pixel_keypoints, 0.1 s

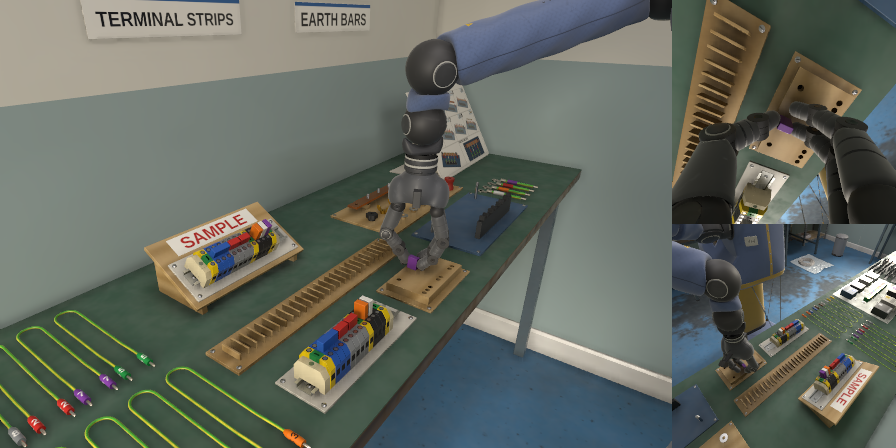R 154 63 910, 0 91 41, 97 10 -21, 11, tips 0 -16 175, 15 16 176, -15 19 178. Camera 473, 1 -91 -41

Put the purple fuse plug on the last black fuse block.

R580456496571539495581541497t500533482i500475489m500471487
